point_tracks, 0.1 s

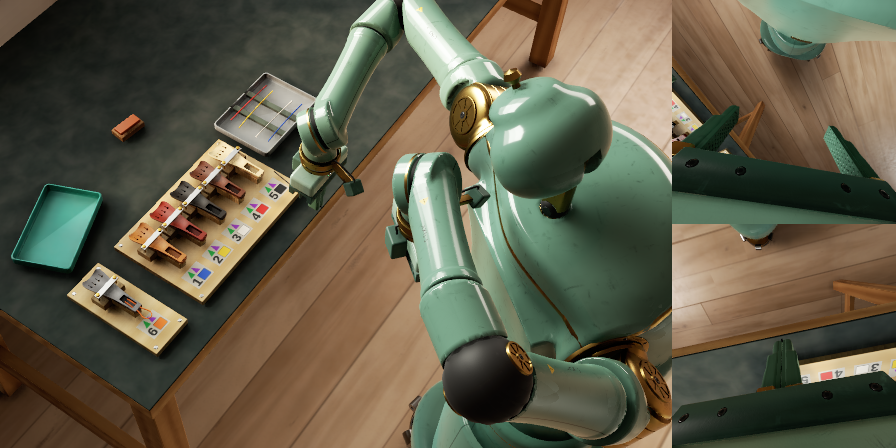R -36 -41 1776, -7 54 84, -56 68 -48, 0. L 112 71 1392, -1 57 82, 26 79 -55, 110. Camera 1472, 1 -57 -82
0: (318.5, 160.2, 1.676)
1: (318.0, 196.5, 1.781)
2: (311.7, 203.9, 1.771)
10: (421.1, 224.4, 1.294)
11: (428.8, 312.3, 1.356)
12: (400.9, 236.2, 1.428)

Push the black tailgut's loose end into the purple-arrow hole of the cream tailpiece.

0: (316.8, 159.5, 1.677)
1: (316.3, 196.0, 1.782)
2: (310.4, 203.6, 1.772)
10: (421.2, 224.3, 1.294)
11: (428.8, 312.2, 1.356)
12: (400.9, 236.2, 1.428)
